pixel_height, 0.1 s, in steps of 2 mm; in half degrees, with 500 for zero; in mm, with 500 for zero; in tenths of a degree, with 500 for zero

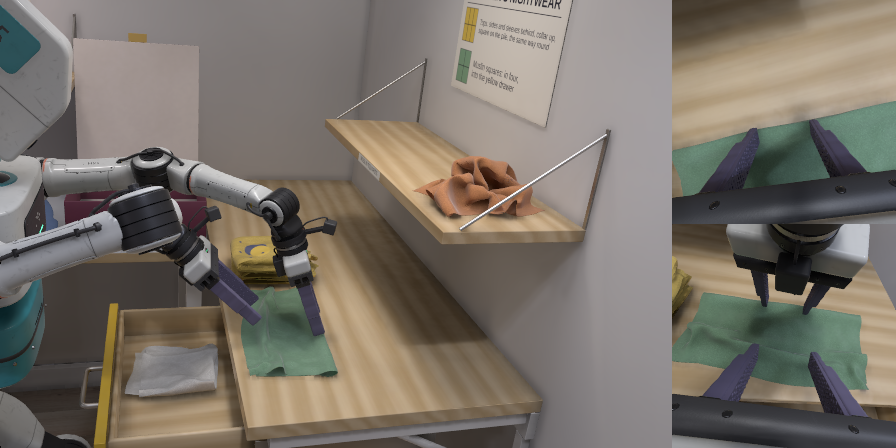R -110 647 1165, 71 70 11, 18 -3 -98, 72. L 20 676 1194, 34 94 4, 13 0 -99, 74. Base. Camera 1504, 3 36 93, 100 -9 0

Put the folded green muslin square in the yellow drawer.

R255309424504505496503 L314317414 B500500500
